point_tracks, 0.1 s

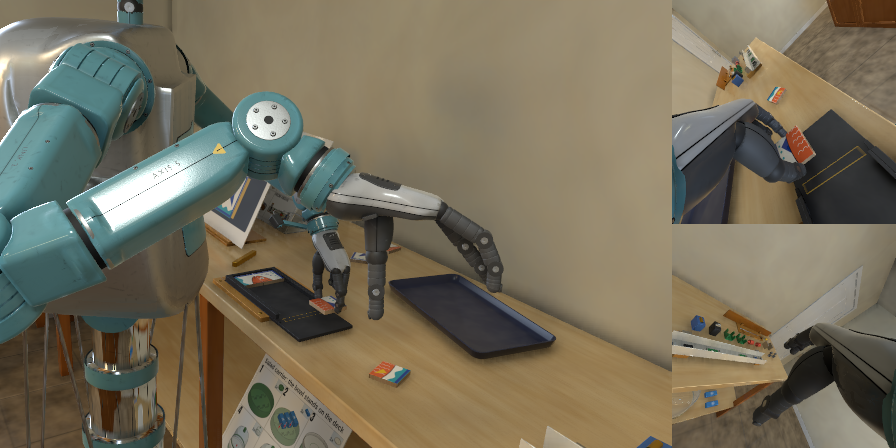R 94 67 615, 32 94 10, 93 -29 -22, 96, tips 15 -12 123, 21 106 124, 4 106 125. L -14 153 1252, -8 95 30, -58 -29 76, 33, tips 16 -13 124, 15 -78 125, 7 -45 63. Base. Camera 572, 7 -95 -29
0: (393.2, 175.3, 0.604)
1: (374.9, 306.9, 0.628)
2: (488.9, 275.5, 0.602)
3: (0.015, -0.012, 0.123)
4: (0.021, 0.106, 0.124)
5: (0.004, 0.106, 0.125)
10: (332.6, 243.2, 1.215)
11: (320.6, 294.7, 1.272)
12: (335.7, 304.8, 1.231)
13: (0.016, -0.013, 0.124)
14: (0.015, -0.078, 0.125)
15: (0.007, -0.045, 0.063)
base: (0.000, 0.000, 0.000)

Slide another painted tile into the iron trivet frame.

0: (393.2, 175.4, 0.604)
1: (374.9, 307.0, 0.628)
2: (488.9, 275.5, 0.602)
10: (330.9, 252.8, 1.224)
11: (321.1, 305.0, 1.275)
12: (331.6, 312.3, 1.246)
13: (0.017, -0.027, 0.122)
14: (0.017, -0.064, 0.123)
